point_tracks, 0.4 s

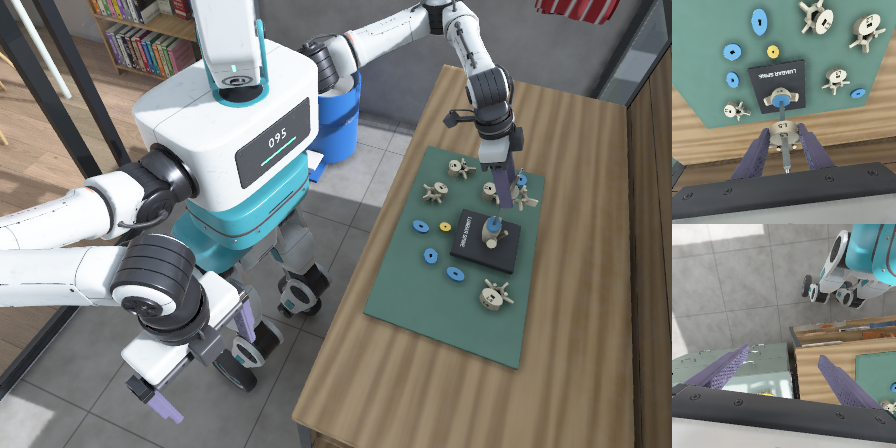R -173 205 608, -2 61 79, 60 -63 50, 128. L 372 -68 942, 39 68 62, 37 -73 57, 51. Base. Camera 889, 2 -61 -79
0: (190.1, 334.9, 0.513)
1: (169.2, 415.0, 0.571)
2: (247.9, 330.0, 0.645)
10: (498.5, 148.0, 0.868)
11: (509.7, 180.5, 0.963)
12: (505.0, 203.4, 0.922)
base: (0.000, 0.000, 0.000)

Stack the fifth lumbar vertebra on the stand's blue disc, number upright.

0: (190.1, 334.8, 0.513)
1: (169.3, 415.0, 0.571)
2: (247.9, 330.0, 0.645)
10: (486.6, 175.2, 0.930)
11: (498.0, 204.0, 1.024)
12: (493.4, 225.2, 0.984)
